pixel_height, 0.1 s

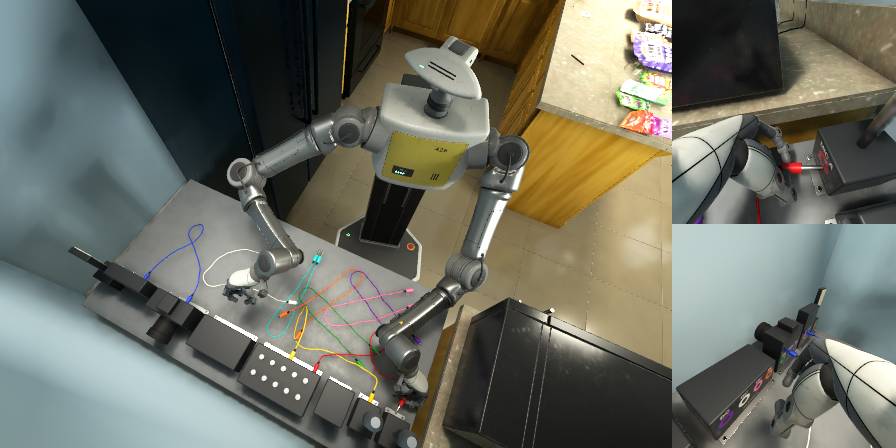R -267 1066 278, -7 93 -37, -98 1 19, 10, tips 17 32 122, 18 70 123, 7 46 80, -11 43 71. L 264 1182 0, -32 88 -34, -93 -23 29, 0, tips 18 -39 122, 27 -61 123, 7 -49 67, -11 -46 60. Base. Camera 1229, 3 88 47, 100 -4 0

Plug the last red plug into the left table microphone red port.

R240301162500500500499t500499501i500500500m500500500r500500500 L402398046501500500500t505482492i496518489m500500500r500500500 B500500500
